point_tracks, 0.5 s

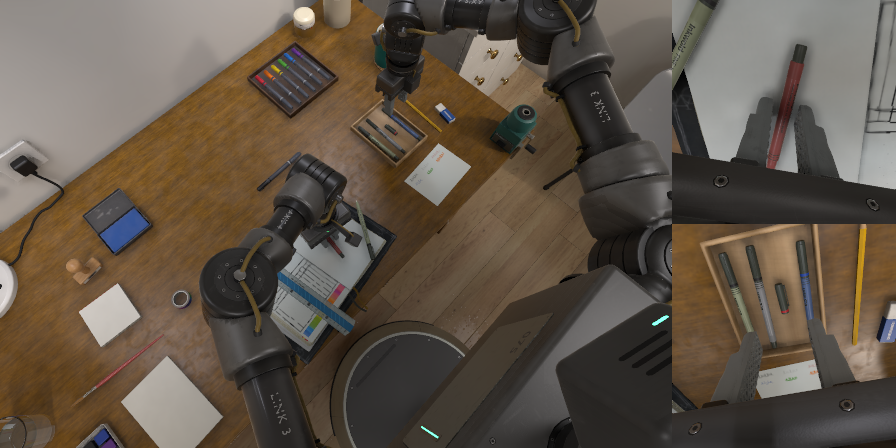R 145 -293 971, 4 38 93, 69 -68 25, 40. L -16 35 948, 10 38 92, -79 59 -16, 20. Camera 929, 0 -34 -94
0: (400.3, 65.1, 0.860)
1: (386.6, 109.5, 0.963)
2: (402.9, 94.3, 0.978)
10: (321.9, 217.6, 0.838)
11: (321.5, 242.8, 0.945)
12: (335.1, 232.6, 0.951)

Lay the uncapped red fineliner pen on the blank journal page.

0: (400.1, 65.2, 0.860)
1: (386.5, 109.6, 0.964)
2: (402.8, 94.4, 0.979)
10: (319.5, 206.5, 0.783)
11: (316.2, 236.9, 0.888)
12: (336.9, 221.5, 0.897)
